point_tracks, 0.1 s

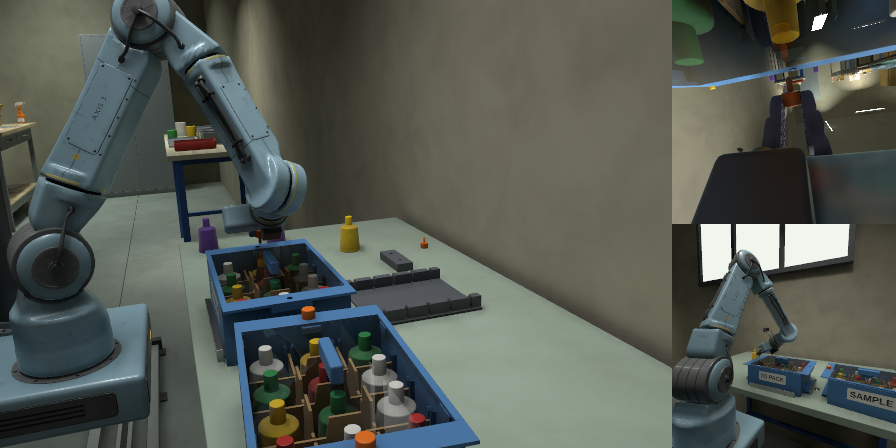R -135 10 1061, -21 36 91, -96 12 -27, 16. Base. Camera 401, -4 -97 -25
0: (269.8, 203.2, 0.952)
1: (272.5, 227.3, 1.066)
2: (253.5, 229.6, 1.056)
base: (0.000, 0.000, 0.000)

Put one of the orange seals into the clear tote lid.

0: (266.9, 205.9, 0.960)
1: (265.3, 229.6, 1.072)
2: (254.8, 230.9, 1.066)
